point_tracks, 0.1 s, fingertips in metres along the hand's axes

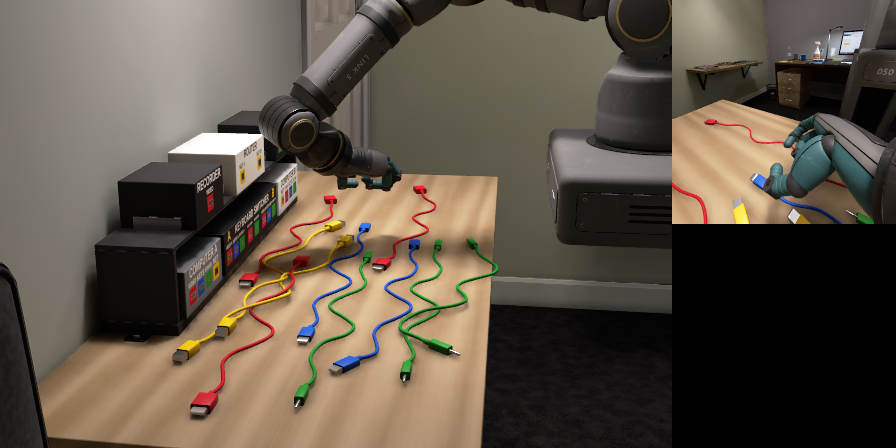R 47 -55 1381, 2 47 89, 100 -1 -1, 15, tips 14 19 91, 14 58 91, 5 37 62. Base. Camera 1165, -1 -96 -28
0: (367.9, 142.9, 1.275)
1: (354.8, 186.6, 1.382)
2: (378.6, 186.4, 1.381)
3 thumb: (0.014, 0.019, 0.091)
4 index: (0.014, 0.058, 0.091)
5 middle: (0.005, 0.037, 0.062)
base: (0.000, 0.000, 0.000)

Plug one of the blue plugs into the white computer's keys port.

0: (364.9, 153.6, 1.259)
1: (352.8, 197.4, 1.365)
2: (376.7, 197.4, 1.364)
3 thumb: (0.014, 0.020, 0.091)
4 index: (0.014, 0.059, 0.091)
